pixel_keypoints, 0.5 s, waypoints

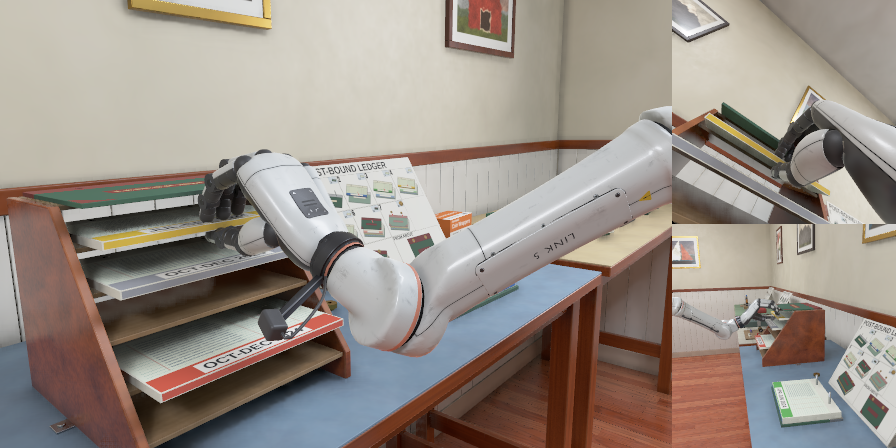R -160 -14 679, -70 12 70, -20 -98 -2, 3, tips 17 40 179, 29 65 169, 7 65 165, -17 68 165, -39 81 155. Base. Camera 351, -2 -98 -18

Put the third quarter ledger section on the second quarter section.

R553505286466513315464486312t502527493i500495498m500489492r500500500l500501500 B500500500
